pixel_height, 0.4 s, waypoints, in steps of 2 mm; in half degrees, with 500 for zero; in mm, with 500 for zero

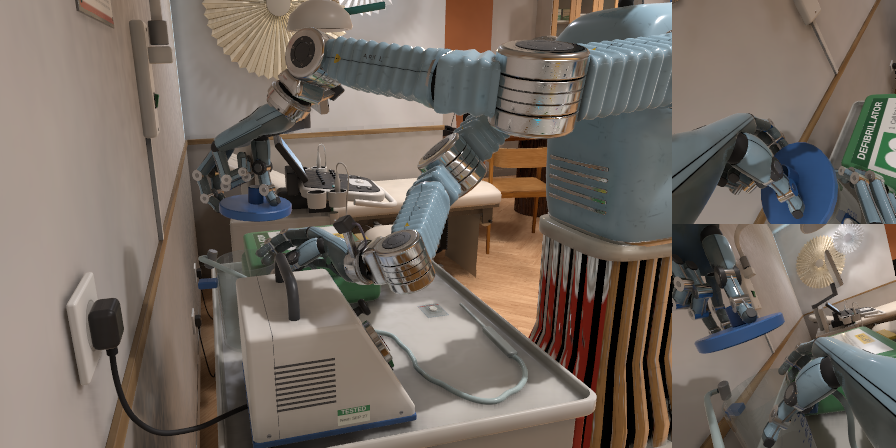R -116 307 809, -87 47 -14, -22 -12 97, 86, tips 16 38 128, 25 140 128, 6 140 127, -11 138 123, -28 141 107. L -146 190 809, 13 99 -4, 94 -13 -31, 77, tips 15 -43 129, 25 -137 128, 6 -136 128, -10 -64 58, -22 -62 51. Camera 1297, -1 28 96, 100 3 0

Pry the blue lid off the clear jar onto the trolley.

R277266495500496500489t500506500i500494500m500495500r500495500l500496500 L246197554500500500485t501489501i499513501m500515500r500500501l501500500
